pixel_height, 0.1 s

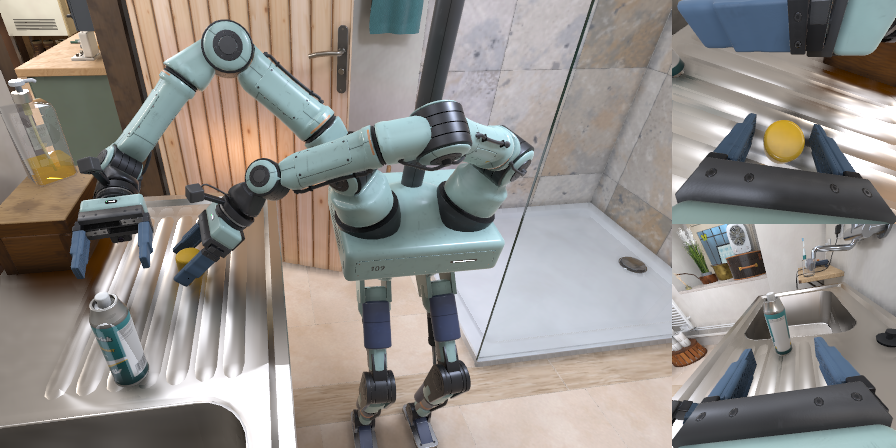R -333 422 503, 28 24 -93, -96 0 -29, 82. L -269 505 602, -71 66 -25, -33 0 94, 75. Camera 529, 1 56 83, 100 -2 0

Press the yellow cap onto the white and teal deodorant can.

R111261108 L181263023500500501500
